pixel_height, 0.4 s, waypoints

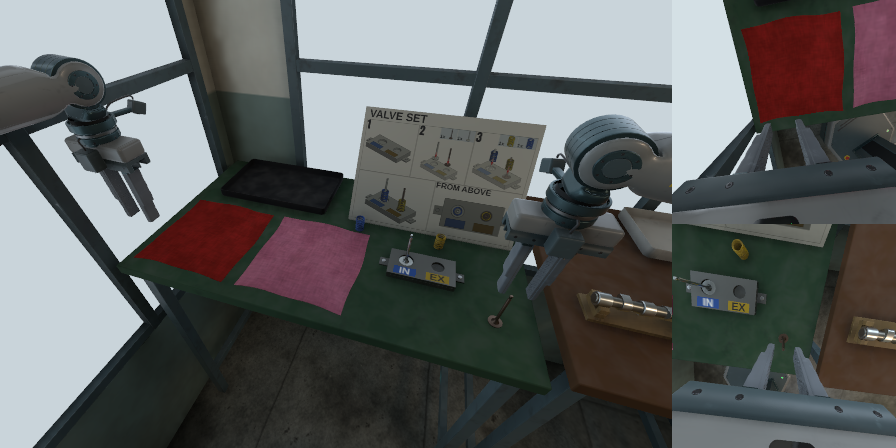R 319 421 318, 0 100 0, 96 0 -30, 36. L -414 390 492, 0 100 0, 95 0 -32, 44. Base. Head -13 41. Camera 533, 0 65 76, 100 0 0

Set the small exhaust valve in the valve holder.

R504304057500499500500 L141211143 B500500500
